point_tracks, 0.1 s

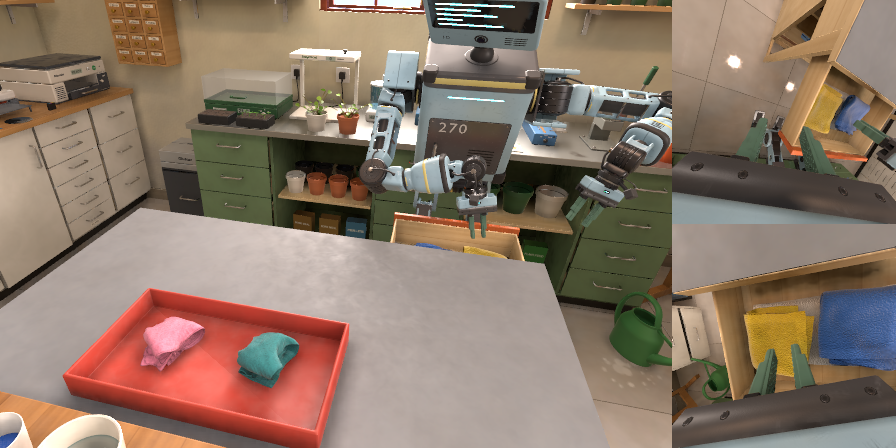R 444 31 1289, 15 95 29, -98 11 17, 21. L 725 -14 1233, -39 82 42, -92 -36 -15, 46. Base. Camera 1476, 2 -86 -50
0: (474.9, 195.8, 1.255)
1: (483.8, 232.2, 1.286)
2: (470.3, 233.5, 1.293)
10: (604.2, 183.7, 1.182)
11: (568.4, 214.3, 1.228)
12: (586.8, 222.2, 1.238)
base: (0.000, 0.000, 0.000)

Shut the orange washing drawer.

0: (473.8, 192.4, 1.253)
1: (480.5, 228.7, 1.291)
2: (467.4, 230.1, 1.292)
10: (604.3, 183.7, 1.182)
11: (568.5, 214.3, 1.228)
12: (586.9, 222.1, 1.237)
